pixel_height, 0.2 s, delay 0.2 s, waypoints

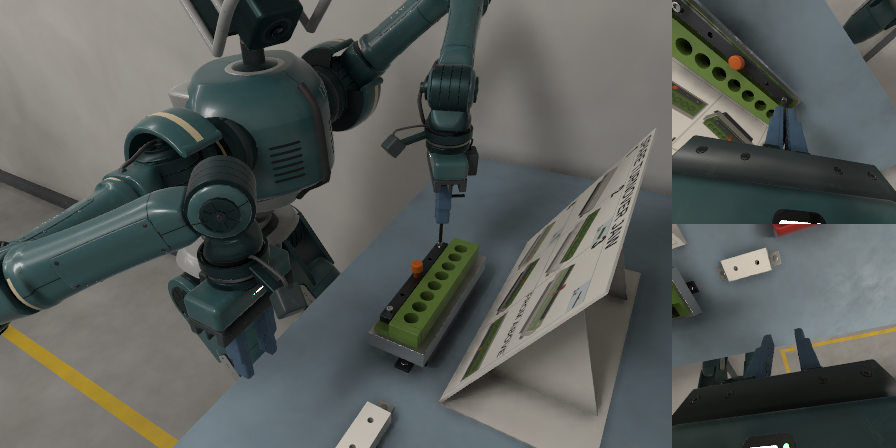R -120 433 395, 0 100 0, -55 0 -84, 30. L 144 444 687, -1 100 2, 6 -2 100, 5. Base. Camera 586, -4 55 83, 100 6 0

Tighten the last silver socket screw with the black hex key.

R255353154 L441213141499551501495 B500500500
